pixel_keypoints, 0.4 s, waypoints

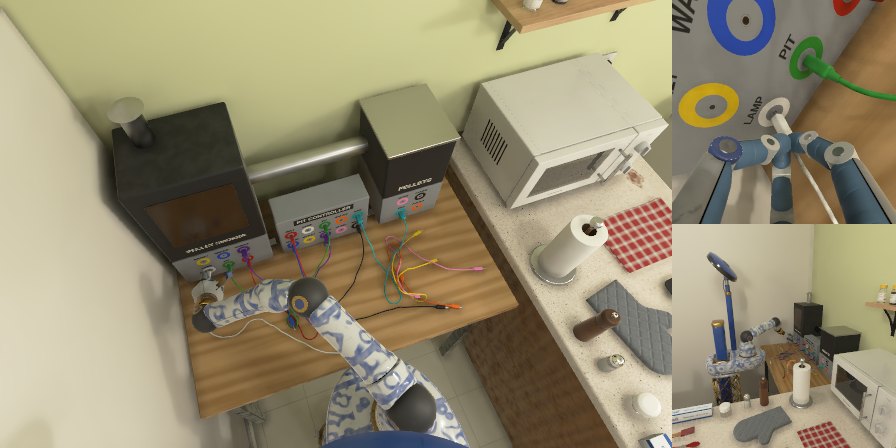R -412 181 1363, -25 -29 92, 22 91 35, 0, tips 0 -1 141, 3 9 146, -10 3 148. Base. Camera 1335, -1 -49 -87

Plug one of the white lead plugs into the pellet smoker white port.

R373609500372574496376592503t500480504i515503501m492509499 B500500499
